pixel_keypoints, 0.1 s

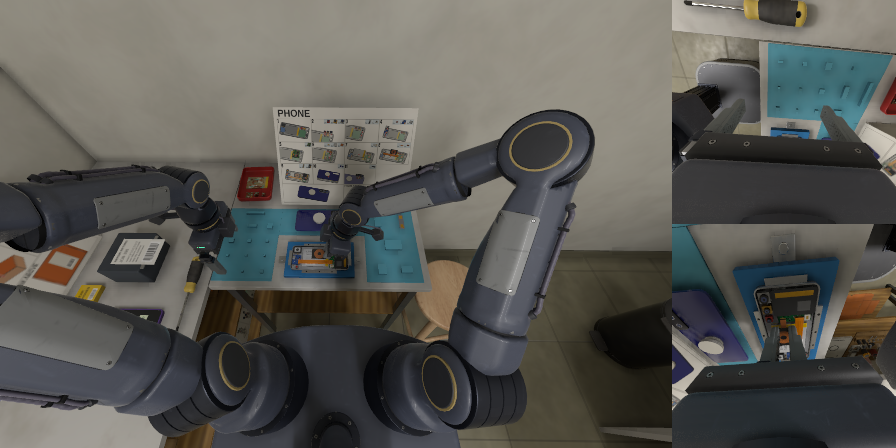R -23 78 722, -32 52 79, -1 83 -55, 12. L -271 60 633, 0 56 83, 1 -83 56, 110. Base. Head 0 56. Camera 1444, 0 -56 -83

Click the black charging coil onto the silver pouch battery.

R500506496489534495489543504 L371494500 B500500500
